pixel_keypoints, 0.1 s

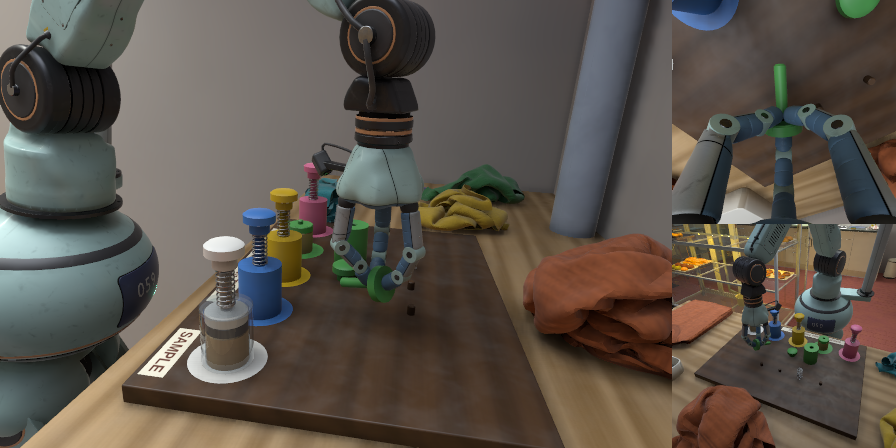R 47 56 519, -2 94 34, 96 -8 28, 9, tips 0 -10 145, 8 4 146, -15 8 146. Base. Camera 297, 4 -95 -31

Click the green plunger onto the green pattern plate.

R545422485532576490549575480t500506497i489497494m510494495 B500500500
